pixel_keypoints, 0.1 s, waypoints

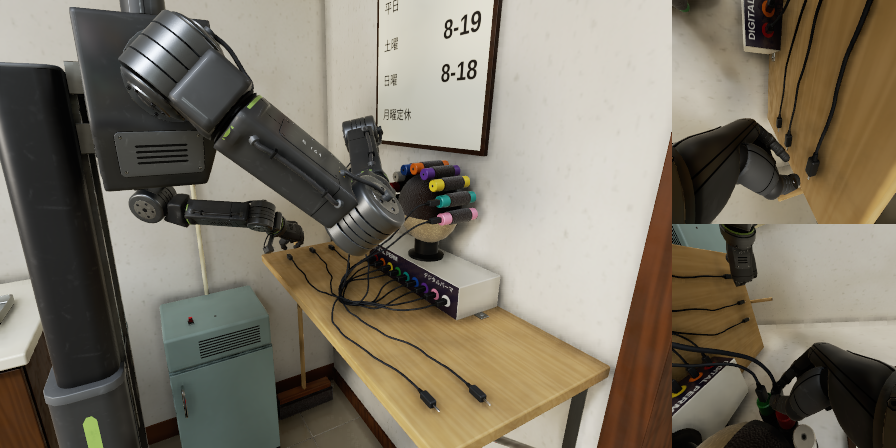R 101 -91 955, 58 64 50, -46 -25 85, 3, tips 13 28 104, 14 48 105, 6 38 52, -9 35 47, -18 35 43. L -140 70 1148, -22 52 83, -94 12 -33, 10, tips 13 -24 104, 13 -55 105, 6 -36 62, -8 -34 56, -17 -33 50. Base. Camera 444, -2 -96 -29

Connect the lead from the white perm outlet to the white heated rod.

R512394500540447503537446496t501511496i502489496m500500500r501499501l500500500 L459503500451533501458531499t500500500i501502500m500500500r500500499l500500500 B500500500
